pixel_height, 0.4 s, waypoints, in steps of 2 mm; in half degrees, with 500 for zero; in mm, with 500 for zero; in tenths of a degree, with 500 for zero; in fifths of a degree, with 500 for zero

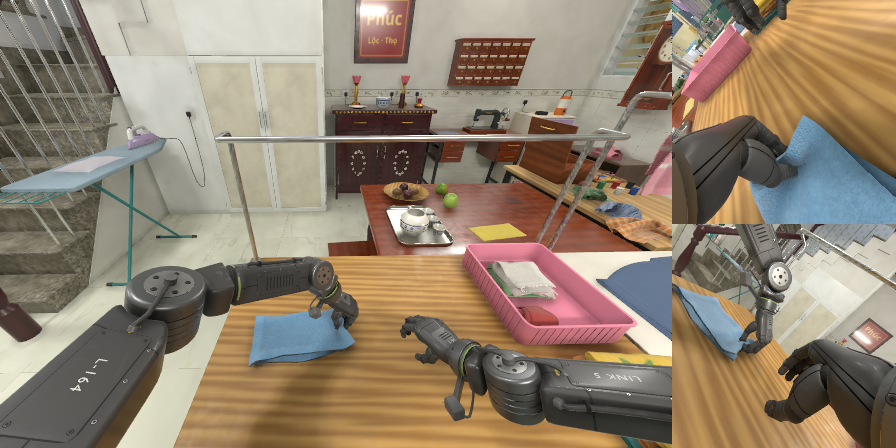R 164 500 308, -19 91 36, -43 -41 80, 35, tips 13 16 104, 18 63 105, 3 64 105, -10 63 102, -24 65 92. L 15 588 416, -18 98 -1, -98 -18 -6, 2, tips 12 -29 105, 17 -44 106, 1 -44 106, -11 -39 103, -23 -40 92. Base. Head 0 32. Camera 1383, 0 53 85, 100 0 0

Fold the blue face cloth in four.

R412344441500500500499t500499500i500501500m500500500r500500500l500500500 L339325400500500496498t505465481i499520490m503511494r500501500 B500500500 E500500
